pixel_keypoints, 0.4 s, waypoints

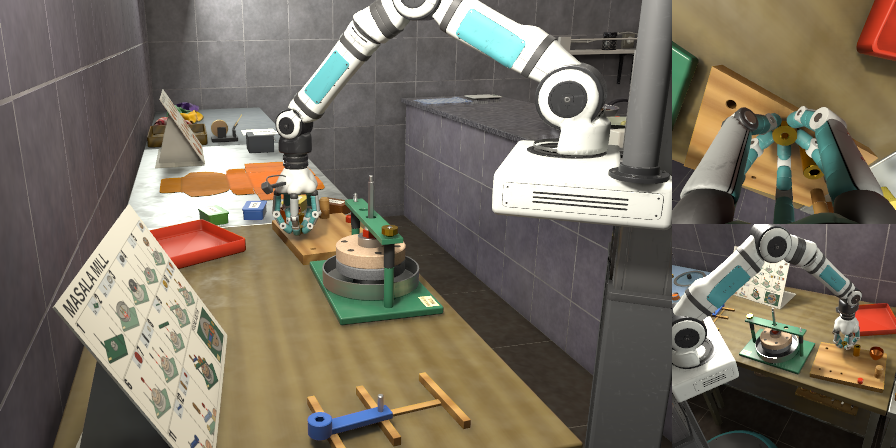R -93 7 1543, 1 95 30, 6 -30 95, 24, tips 0 -19 147, 19 -7 146, 12 17 147, -12 16 146, -19 -5 147. Base. Camera 1375, -1 -95 -30

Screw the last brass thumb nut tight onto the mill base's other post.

R475391461476469467474465458t500514492i483507490m488483489r510485490l519506489 B500500500
